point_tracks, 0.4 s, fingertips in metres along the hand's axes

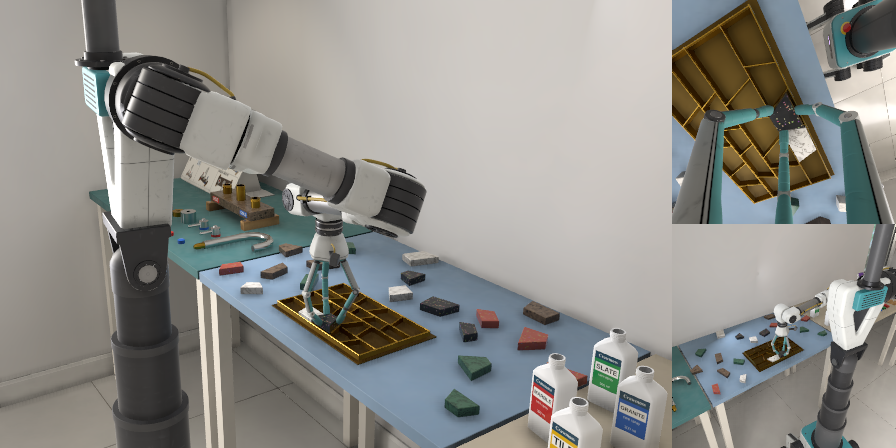R -17 210 1641, -1 95 31, -93 -12 34, 36, tips 0 -24 199, 21 12 199, -21 12 200. Base. Camera 752, 0 -95 -31
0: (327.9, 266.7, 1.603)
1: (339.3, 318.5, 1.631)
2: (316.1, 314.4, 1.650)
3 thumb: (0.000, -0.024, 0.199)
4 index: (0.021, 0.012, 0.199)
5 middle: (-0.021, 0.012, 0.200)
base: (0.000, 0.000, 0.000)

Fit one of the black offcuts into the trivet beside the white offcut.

0: (327.8, 267.5, 1.604)
1: (338.8, 319.1, 1.632)
2: (316.2, 315.1, 1.651)
3 thumb: (0.000, -0.025, 0.199)
4 index: (0.023, 0.012, 0.199)
5 middle: (-0.022, 0.012, 0.200)
